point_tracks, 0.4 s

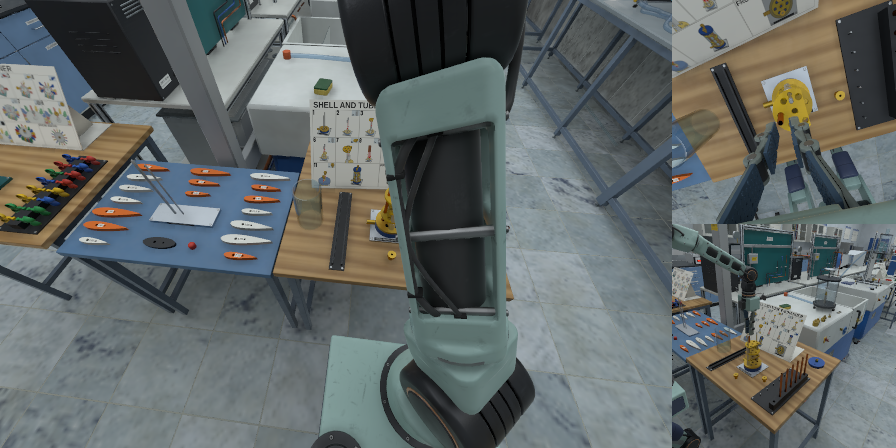R 160 -126 674, 0 59 81, 99 13 -10, 19. Base. Camera 705, 0 -59 -81
0: (405.0, 136.5, 0.577)
1: (387.8, 174.7, 0.676)
2: (402.5, 176.4, 0.672)
base: (0.000, 0.000, 0.000)

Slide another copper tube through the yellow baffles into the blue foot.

0: (443.7, 134.7, 0.538)
1: (419.2, 173.7, 0.641)
2: (435.6, 179.1, 0.630)
